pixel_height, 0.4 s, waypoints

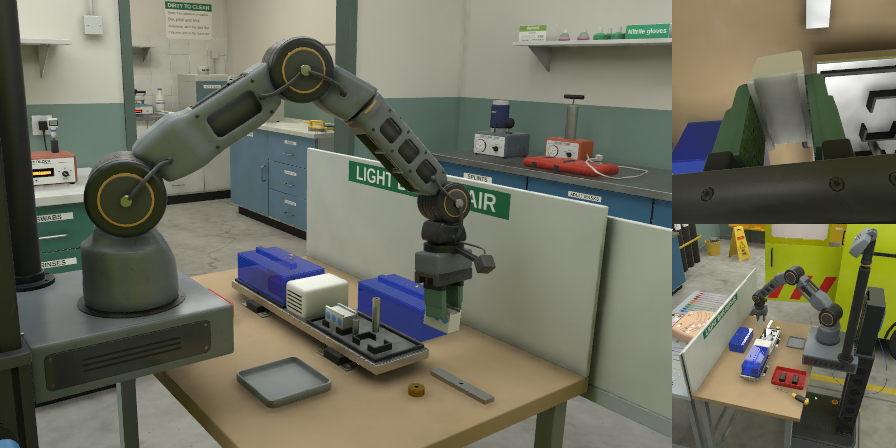R 195 410 1081, 3 99 -12, -74 -6 -67, 32. Base. Camera 513, 0 23 97, 100 -2 0

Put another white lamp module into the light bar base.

R382305110498511509494 B500500500
